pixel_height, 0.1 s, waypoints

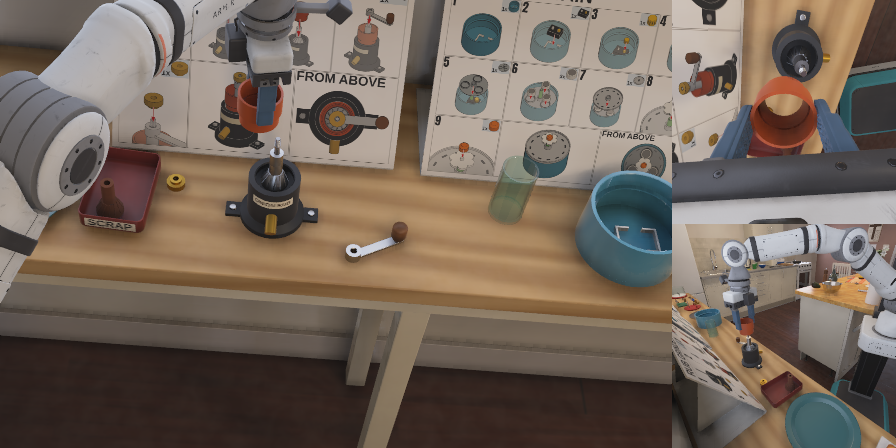R -8 846 882, -1 100 1, 23 1 -97, 56. Camera 1055, 8 78 63, 99 -11 0

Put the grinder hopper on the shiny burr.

R277110203500496499491
